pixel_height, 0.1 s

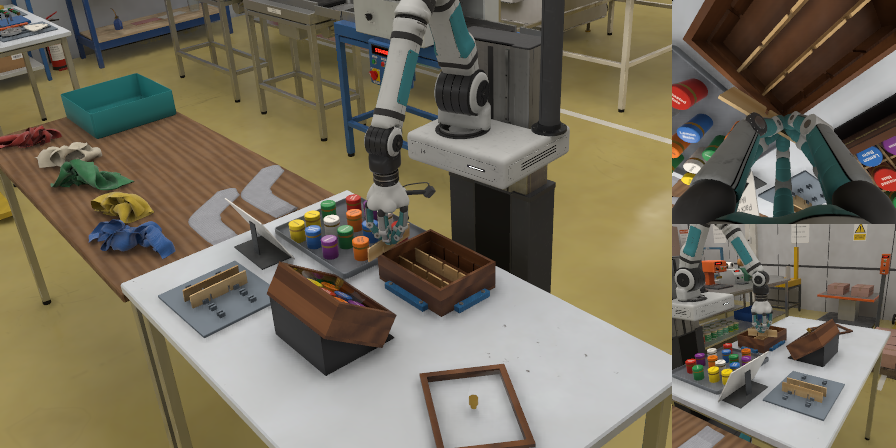R 39 923 1616, 0 100 1, -86 0 -51, 5, tips 0 -8 146, 9 -2 147, 5 8 147, -9 10 146, -13 -2 146. Base. Camera 1044, -5 48 88, 99 10 0

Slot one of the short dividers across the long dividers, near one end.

R409234119500498499495t500513492i480505486m489484487r512487489l518504489 B500500500
